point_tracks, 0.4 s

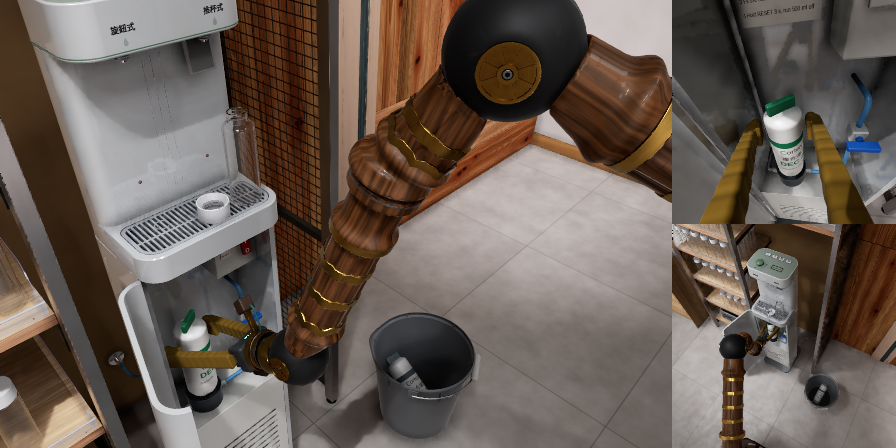R -284 231 1075, -71 8 70, 59 -48 65, 80. Camera 1403, 0 -81 -59
0: (226.2, 344.1, 0.991)
1: (172.0, 355.7, 1.043)
2: (210.3, 324.2, 1.108)

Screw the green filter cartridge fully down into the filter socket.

0: (236.0, 332.1, 1.015)
1: (177.5, 357.4, 1.038)
2: (204.4, 321.2, 1.115)
